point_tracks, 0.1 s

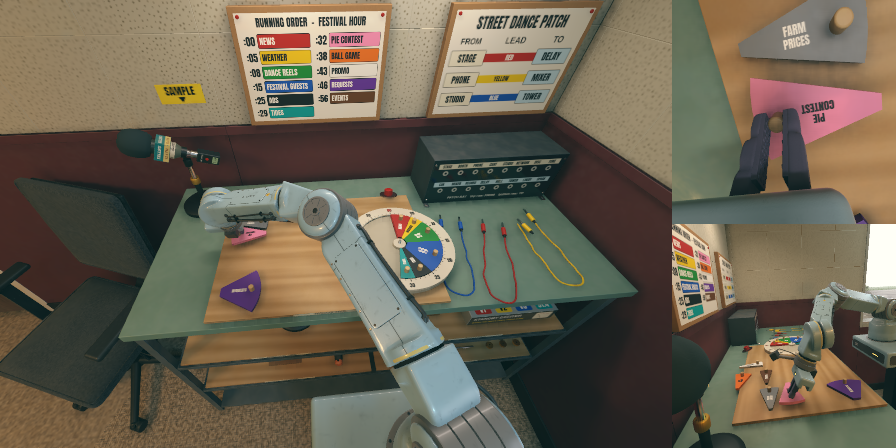R -308 22 897, -4 33 94, 100 -6 6, 12. Camera 701, 0 -71 -71
0: (226.6, 216.5, 0.784)
1: (233.5, 230.1, 0.896)
2: (243.8, 229.5, 0.898)

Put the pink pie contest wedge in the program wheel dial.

0: (226.8, 210.3, 0.765)
1: (235.5, 224.9, 0.878)
2: (242.2, 224.5, 0.879)
